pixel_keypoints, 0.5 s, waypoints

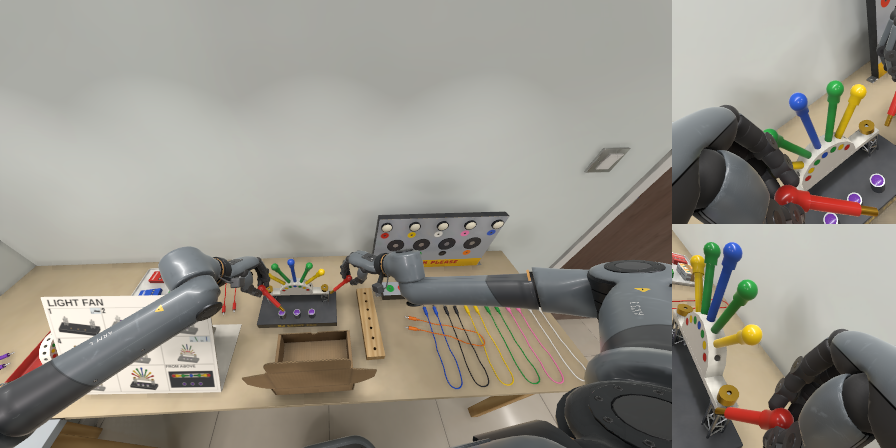R 44 172 717, -29 70 66, -63 -65 42, 12, tips 16 32 123, 25 61 124, 6 61 124, -14 43 56. L -204 172 606, 21 78 58, -17 62 -77, 12, tips 17 -32 122, 25 -61 124, 6 -60 124, -14 -43 56. Base. Camera 782, 0 -74 -67

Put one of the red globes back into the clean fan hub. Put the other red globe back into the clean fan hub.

R526540519508577506505569503t503527489i499486495m500486493r500500500 L383543629412583620411577604t503474489i499515494m500513493r500500500 B500500500
